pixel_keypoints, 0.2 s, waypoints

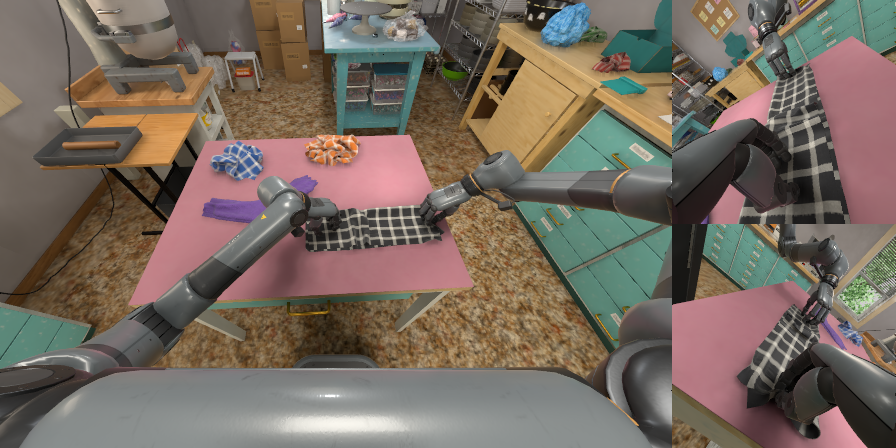R 304 -10 704, -3 58 82, -100 3 -6, 0, tips 16 44 121, 25 58 124, 6 58 124, -13 53 121. L -29 15 686, 3 58 81, -86 43 -27, 30, tips 17 -24 123, 26 -70 125, 6 -70 125, -15 -70 121. Base. Head 0 54. Camera 700, 0 -58 -81

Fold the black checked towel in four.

R624445472604486474598486471t505527486i498480491m500490496r500499500 L487468505481513502498500506t500502501i500500500m500500500r500499500 B500500500
